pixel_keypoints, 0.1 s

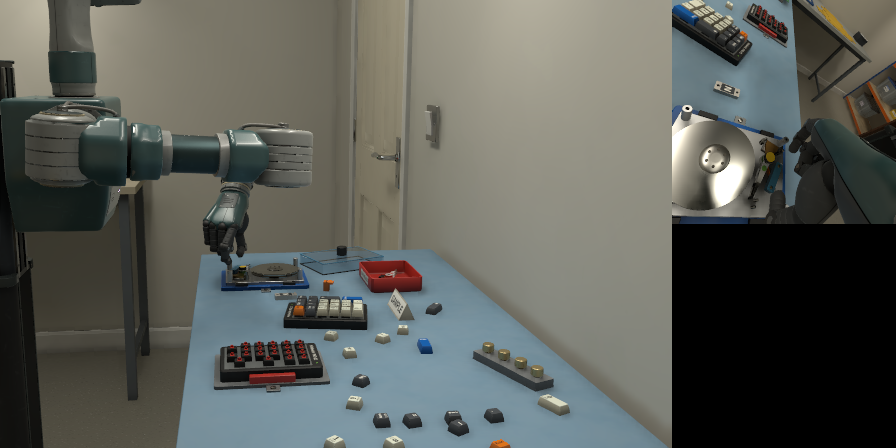R -200 76 1430, -1 98 19, -20 19 -96, 32, tips 16 16 107, 15 82 108, 6 43 74, -10 40 66, -21 39 59. Base. Camera 1246, 1 -98 -20

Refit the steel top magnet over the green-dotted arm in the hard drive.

R400455493402541492399549495t500499500i500498500m500500500r500500500l501500500 B500500500
